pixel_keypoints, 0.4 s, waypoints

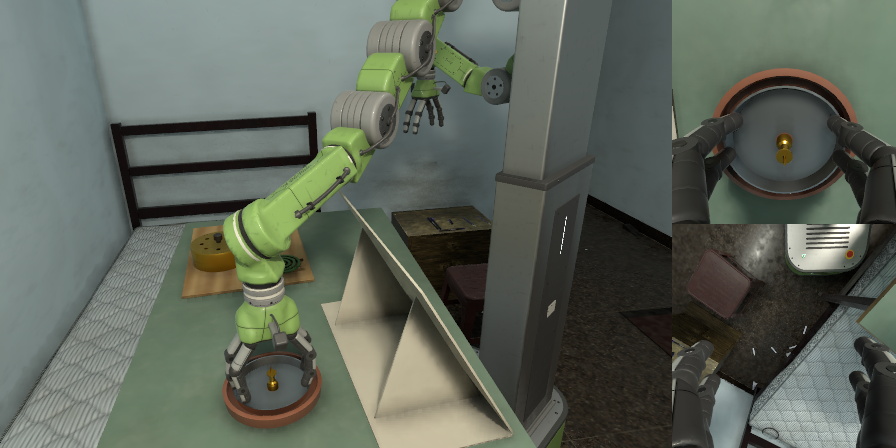R 291 -324 1577, 3 92 38, -70 30 -65, 126, tips 18 -74 147, 18 74 147, -18 74 147, -18 -74 147. L -98 245 756, 4 93 38, -94 16 -30, 78, tips 18 48 148, 18 -46 148, -18 -56 147, -18 58 147. Base. Camera 554, -3 -92 -39

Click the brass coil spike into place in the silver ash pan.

R587297501598347501572358501 L431636498399748492476718502t500506498i500492498m500504500r500496499 B500500500
